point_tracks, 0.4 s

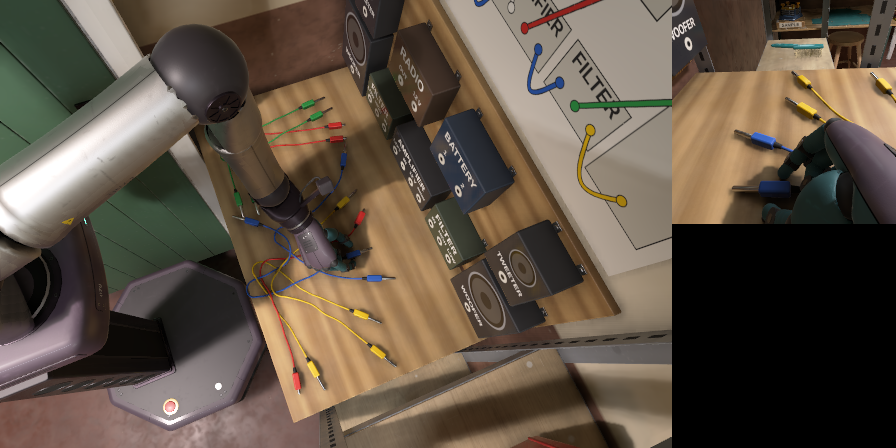R 29 63 904, 61 15 78, 15 94 -30, 15, tips 15 26 124, 15 68 125, 7 44 67, -10 41 60, -22 40 54. Base. Camera 892, 4 -30 -95
0: (312.4, 246.7, 0.810)
1: (347.4, 244.8, 0.909)
2: (350.1, 260.7, 0.898)
3: (0.015, 0.026, 0.124)
4: (0.015, 0.068, 0.125)
5: (0.007, 0.044, 0.067)
6: (-0.010, 0.041, 0.060)
7: (-0.022, 0.040, 0.054)
base: (0.000, 0.000, 0.000)

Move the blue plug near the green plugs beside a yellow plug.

0: (310.9, 244.1, 0.790)
1: (347.4, 245.5, 0.887)
2: (349.1, 255.7, 0.880)
3: (0.015, 0.037, 0.122)
4: (0.016, 0.058, 0.122)
5: (0.006, 0.043, 0.071)
6: (-0.010, 0.040, 0.063)
7: (-0.021, 0.040, 0.056)
